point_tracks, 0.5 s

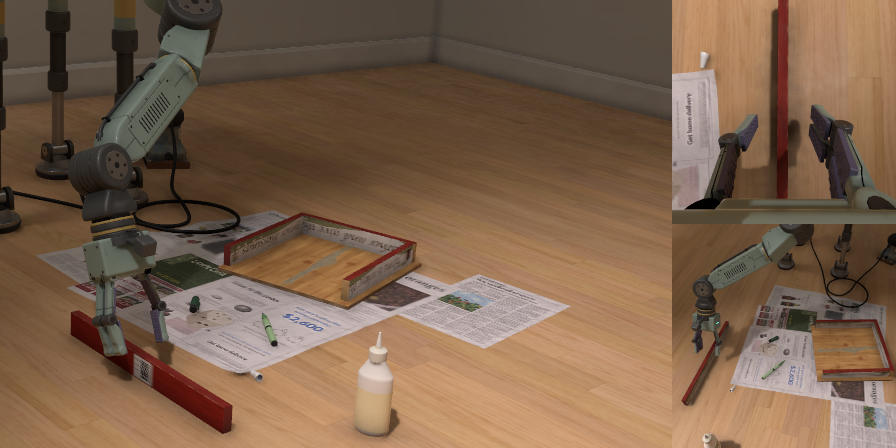R -284 162 1604, 21 98 2, -72 17 -67, 66. Camera 741, 8 -95 -32
0: (118.4, 254.7, 1.601)
1: (161.3, 329.5, 1.632)
2: (110.9, 343.8, 1.575)

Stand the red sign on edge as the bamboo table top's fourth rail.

0: (128.2, 275.9, 1.597)
1: (165.5, 352.4, 1.621)
2: (125.8, 363.9, 1.576)
